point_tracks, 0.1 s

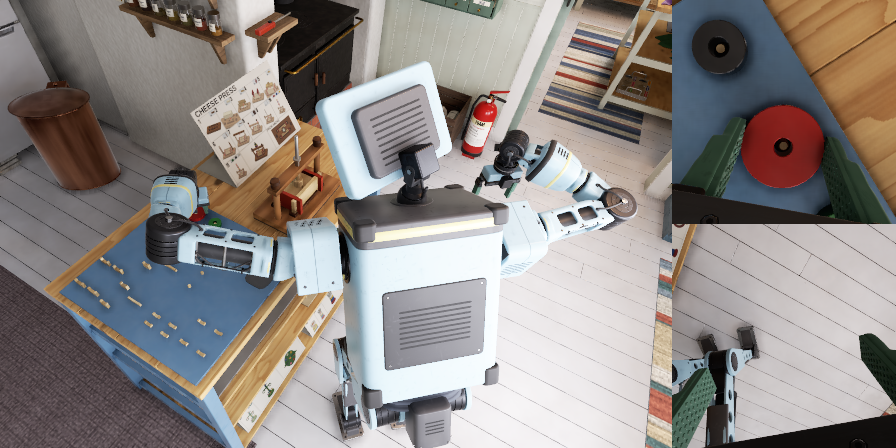R 504 -92 1362, -4 64 77, 98 -13 16, 110. L -474 -43 1413, -13 39 91, 96 -16 21, 58. Base. Camera 1892, 4 -65 -76
0: (502.6, 167.4, 1.270)
1: (471.3, 197.3, 1.352)
2: (508.0, 192.4, 1.373)
10: (187.7, 194.2, 1.303)
11: (206.3, 208.5, 1.421)
12: (182.5, 212.1, 1.405)
base: (0.000, 0.000, 0.000)

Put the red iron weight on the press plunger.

10: (186.8, 191.5, 1.294)
11: (204.4, 206.3, 1.411)
12: (183.0, 209.5, 1.396)
